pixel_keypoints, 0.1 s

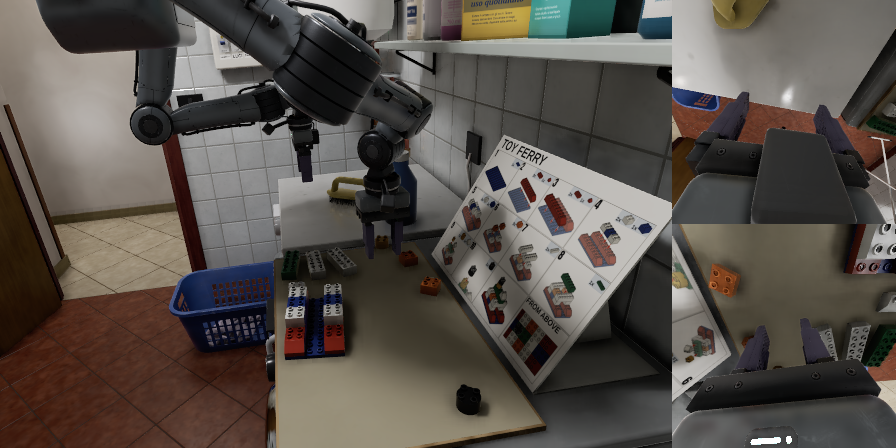R 94 50 850, 6 91 40, -98 13 -16, 45. L -86 -144 1178, 7 91 40, 17 39 -91, 94. Base. Camera 474, -7 -91 -40

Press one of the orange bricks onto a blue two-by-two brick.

R559450542574526541545534539 L464357500471430500466413500 B500500500
